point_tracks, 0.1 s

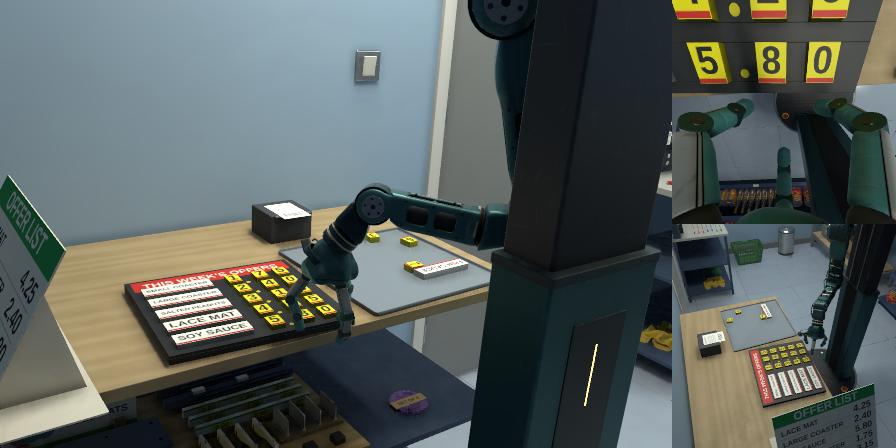R -16 181 1210, -5 95 32, 100 5 0, 80, tips 0 -48 153, 42 24 152, -42 24 153. Base. Camera 1377, 5 -95 -32
0: (329.4, 261.6, 1.171)
1: (298.5, 322.1, 1.209)
2: (354.0, 324.9, 1.210)
3: (0.000, -0.048, 0.153)
4: (0.042, 0.024, 0.152)
5: (-0.042, 0.024, 0.153)
base: (0.000, 0.000, 0.000)

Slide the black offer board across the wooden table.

0: (328.1, 271.6, 1.178)
1: (297.4, 331.5, 1.216)
2: (352.7, 334.1, 1.217)
3: (0.000, -0.049, 0.153)
